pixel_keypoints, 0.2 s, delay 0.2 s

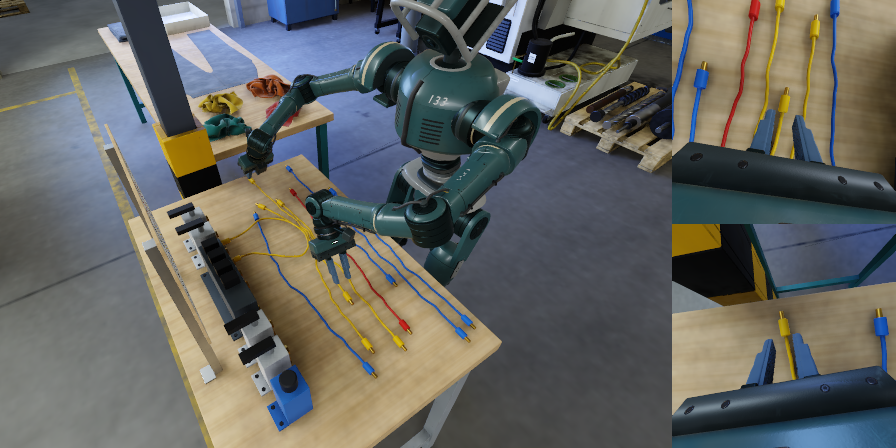R -295 -182 1351, -28 35 89, 78 -46 43, 25. L 15 141 1011, 26 92 29, -87 35 -34, 25. Base. Camera 870, -2 -71 -70

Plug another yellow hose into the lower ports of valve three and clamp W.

R420398504412428503422420503 L493519500497585501512575501 B500500500
